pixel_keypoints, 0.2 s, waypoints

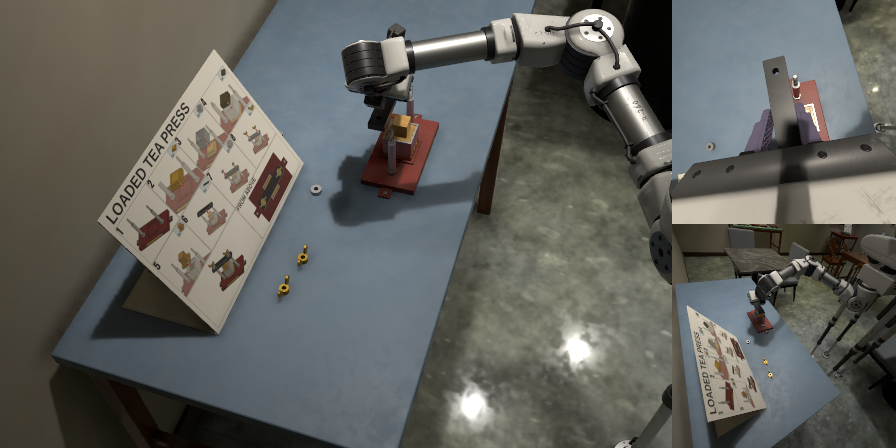R 101 -249 1428, 25 3 97, 94 22 -25, 32. Base. Camera 1127, -6 -62 -78

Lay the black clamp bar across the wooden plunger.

R542283498550302495560305501
